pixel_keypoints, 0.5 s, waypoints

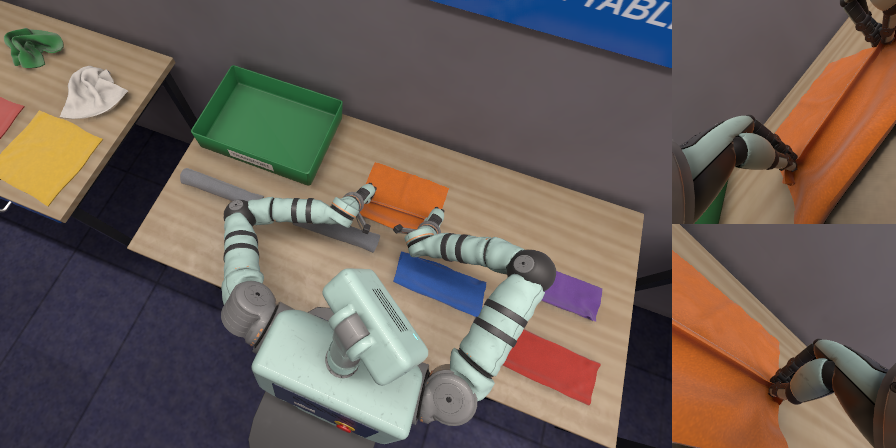R 303 -11 1170, 16 14 98, 59 -81 2, 0, tips 13 31 105, 18 41 105, 4 41 105. L 106 -84 1197, 15 13 98, -55 84 -3, 0, tips 11 -34 106, 18 -40 105, 2 -41 106. Base. Camera 1122, 0 -34 -94

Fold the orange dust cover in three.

R593496503592499503597487498t502520492i498487494m499495497 L524460503529466503534454498t504477492i499512494m502507496 B500500500
